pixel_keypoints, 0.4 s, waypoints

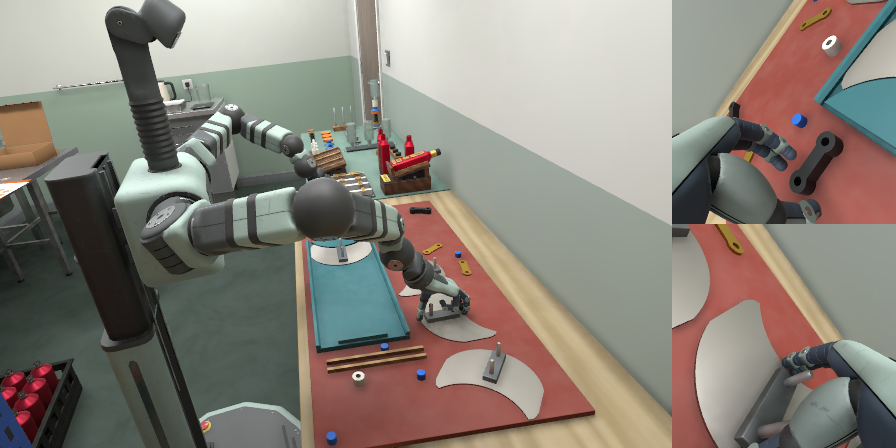R 232 194 958, 10 90 43, 98 -16 10, 81, tips 13 -9 103, 20 89 104, 5 89 105, -8 34 56. L 23 -19 1378, 10 90 42, -99 10 2, 38, tips 13 -14 104, 20 -64 105, 6 -64 105, -8 -34 55. Base. Camera 1434, -10 -90 -43

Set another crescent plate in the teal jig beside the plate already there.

R604561500t500499500i500500500m500500500r500499501 L504424563499476562516473561t500501500i500500500m500500500r500500500 B500500500
